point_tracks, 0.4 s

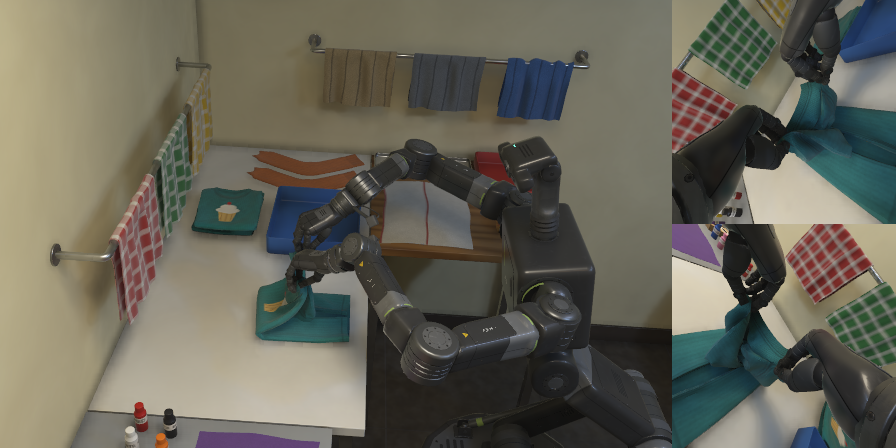R -78 74 1860, -33 78 53, -83 3 -56, 0, tips 13 46 122, 21 45 124, 6 54 126, -13 47 122, -28 49 109. L -84 152 1742, -34 78 53, 77 55 -33, 0, tips 16 -51 119, 24 -59 126, 4 -55 125, -12 -50 122, -28 -52 110. Base. Camera 1246, 4 -83 -55
0: (319.8, 215.3, 1.796)
1: (308.1, 251.6, 1.865)
2: (301.5, 252.0, 1.854)
3: (0.013, 0.046, 0.122)
4: (0.021, 0.045, 0.124)
5: (0.006, 0.054, 0.126)
6: (-0.013, 0.047, 0.122)
7: (-0.028, 0.049, 0.109)
10: (316.3, 247.8, 1.679)
11: (303.5, 288.0, 1.739)
12: (297.3, 283.2, 1.745)
13: (0.016, -0.051, 0.119)
14: (0.024, -0.059, 0.126)
15: (0.004, -0.055, 0.125)
16: (-0.012, -0.050, 0.122)
17: (-0.028, -0.052, 0.110)
base: (0.000, 0.000, 0.000)

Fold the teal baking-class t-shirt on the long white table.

0: (331.7, 222.8, 1.804)
1: (316.7, 257.7, 1.872)
2: (310.4, 257.8, 1.861)
3: (0.021, 0.080, 0.101)
4: (0.018, 0.028, 0.114)
5: (0.005, 0.039, 0.119)
10: (328.5, 255.6, 1.687)
11: (312.2, 294.6, 1.746)
12: (306.1, 289.5, 1.752)
13: (0.020, -0.075, 0.104)
14: (0.019, -0.035, 0.115)
15: (0.005, -0.044, 0.120)
